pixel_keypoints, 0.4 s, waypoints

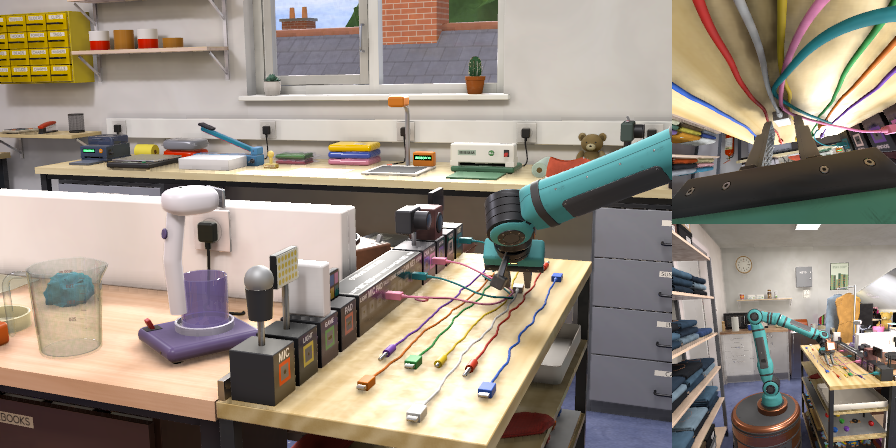R 364 114 1697, 24 56 79, -95 -3 31, 28. Base. Camera 471, -3 -98 -19

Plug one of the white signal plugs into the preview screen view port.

R677537500 B500500500
